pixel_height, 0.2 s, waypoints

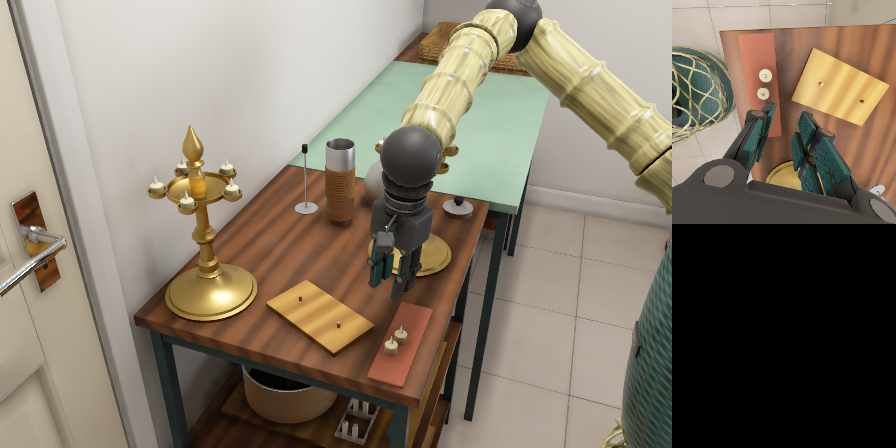R 94 612 804, -6 100 7, -75 -9 66, 32. Camera 727, 0 53 85, 100 0 0

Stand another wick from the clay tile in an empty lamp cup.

R399303085500500501500
